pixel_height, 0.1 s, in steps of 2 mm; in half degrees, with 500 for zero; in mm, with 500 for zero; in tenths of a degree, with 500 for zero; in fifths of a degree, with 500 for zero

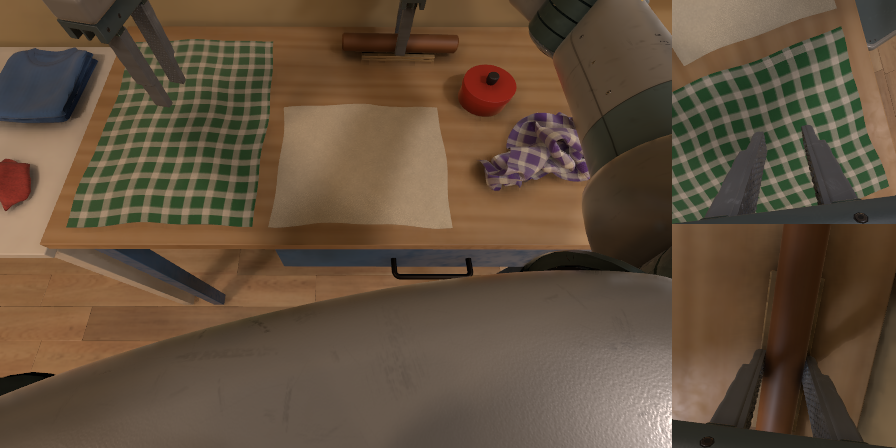R 157 520 713, 0 100 0, 3 0 100, 39. L -257 352 384, 0 100 0, -22 0 -98, 39. Base. Head -13 66. Camera 1389, 0 92 40, 100 0 0

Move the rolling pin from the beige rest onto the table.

R400030451500500500490 L167085519
